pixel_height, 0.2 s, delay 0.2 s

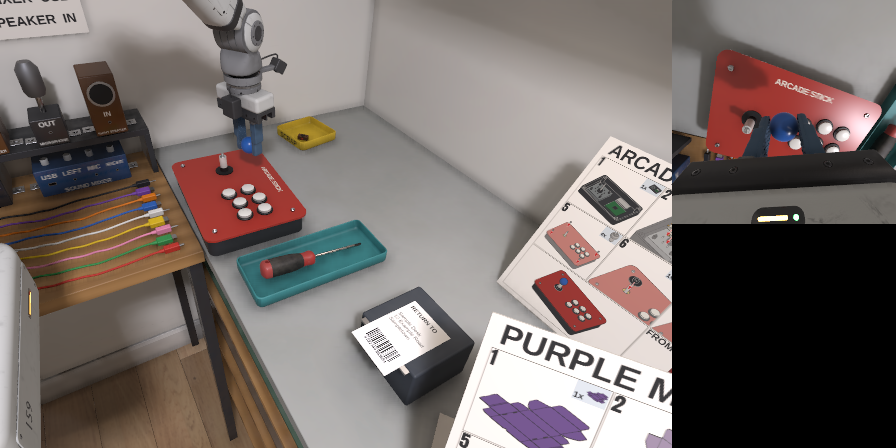R -153 431 766, 1 100 1, 80 0 -60, 33. Base. Camera 554, 4 63 77, 100 -6 0

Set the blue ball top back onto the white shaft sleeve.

R221134134500488500467 B500500500
